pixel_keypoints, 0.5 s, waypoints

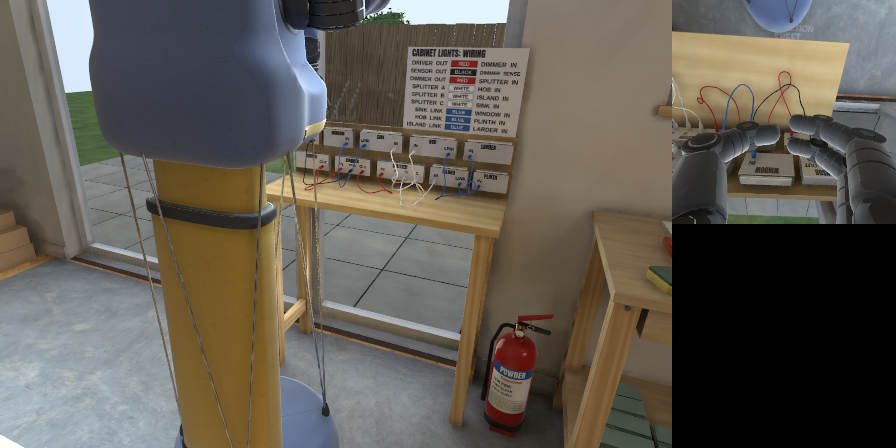R -88 -399 1693, 3 89 46, -91 -17 38, 9, tips 0 -16 159, 15 15 160, -15 15 160. Camera 1377, 1 -93 -37

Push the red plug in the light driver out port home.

R471282478476332478470331478t500500500i500501500m500500500
